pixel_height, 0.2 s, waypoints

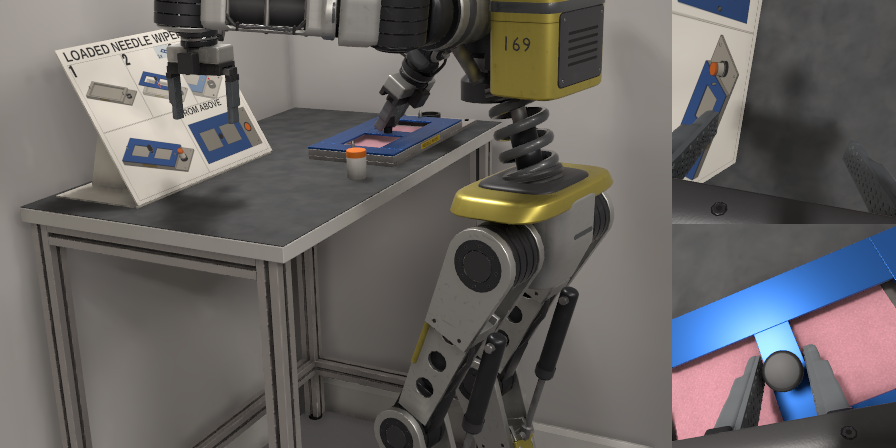R 87 439 2041, -44 82 37, 64 0 77, 35. L -245 344 1731, 0 100 0, 87 0 -49, 110. Base. Camera 485, -1 31 95, 100 4 0

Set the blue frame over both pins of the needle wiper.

R386122045500500500521 L204113141 B500500500
